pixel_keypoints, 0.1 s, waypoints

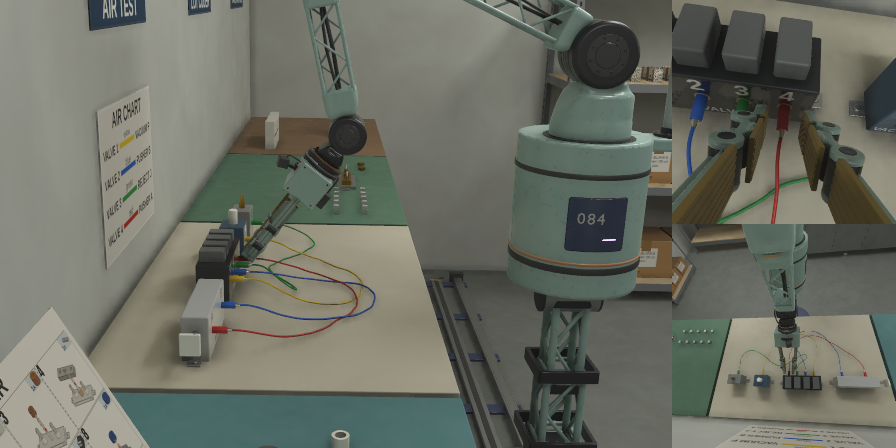R -187 53 1850, -63 74 22, 1 -28 96, 34. Base. Camera 1484, 2 -96 -27

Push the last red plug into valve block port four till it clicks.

R459447493423516483428498504 B501500500
